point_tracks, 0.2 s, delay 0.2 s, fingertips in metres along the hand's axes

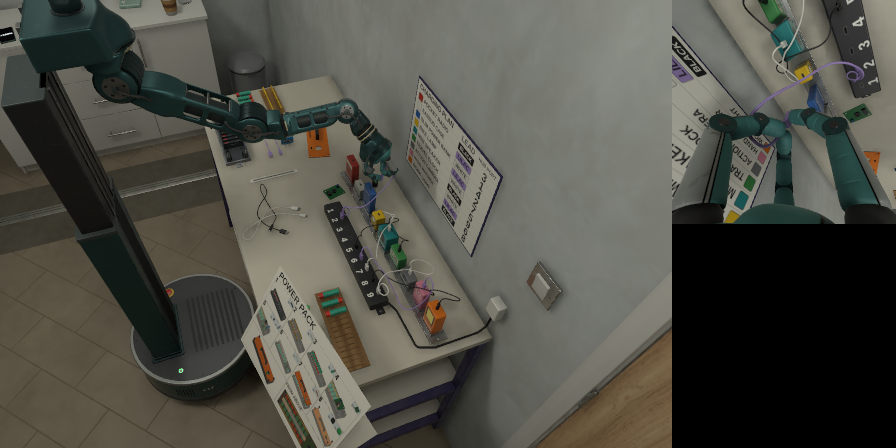R 144 -153 1482, 27 57 77, -73 -40 56, 5, tips 0 -7 136, 13 8 153, -9 5 137. Base. Camera 1298, 1 -64 -77
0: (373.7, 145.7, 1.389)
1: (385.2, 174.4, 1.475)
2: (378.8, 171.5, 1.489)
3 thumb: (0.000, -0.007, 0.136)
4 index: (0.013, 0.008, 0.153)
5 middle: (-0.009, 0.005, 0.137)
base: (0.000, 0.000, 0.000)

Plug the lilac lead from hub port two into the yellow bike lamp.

0: (372.9, 153.5, 1.412)
1: (383.6, 181.0, 1.500)
2: (378.6, 178.7, 1.511)
3 thumb: (0.000, 0.004, 0.127)
5 middle: (0.007, -0.004, 0.123)
